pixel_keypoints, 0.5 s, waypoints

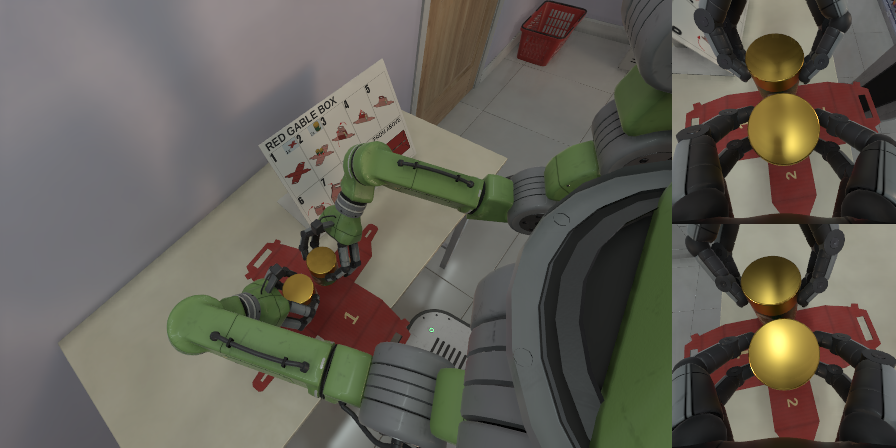R -30 92 724, -36 80 47, -70 -57 43, 55, tips 18 -35 140, 18 36 139, -18 36 139, -18 -35 139. L -75 147 695, 51 -1 86, 71 57 -41, 55, tips 18 35 139, 18 -36 142, -18 -36 142, -18 35 142. Base. Camera 791, -10 -52 -85

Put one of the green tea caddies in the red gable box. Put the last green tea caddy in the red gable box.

R505497502494574506476550497t500505499i500490498m500491498r500510498 L426620507476617507458588500t500494498i500510498m500510498r500492498 B500500500
